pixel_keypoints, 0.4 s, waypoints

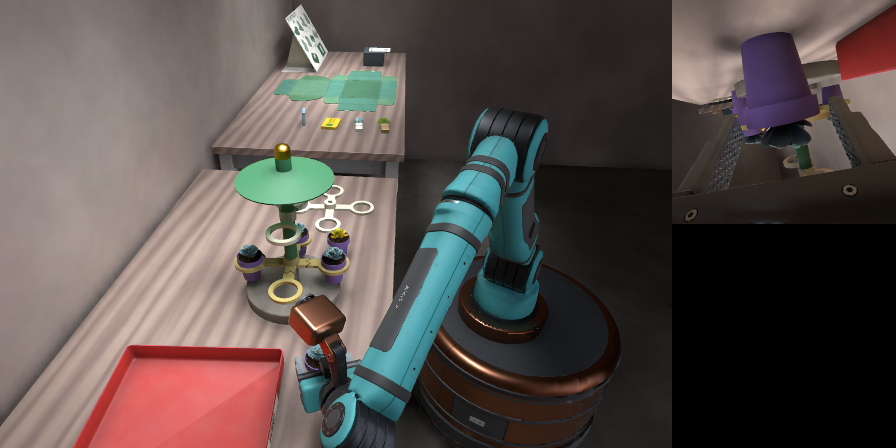R -28 248 856, -26 -18 95, -96 17 -23, 71. Base. Camera 747, -1 -83 -56

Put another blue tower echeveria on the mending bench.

R513771431516705441467724438 B500500500
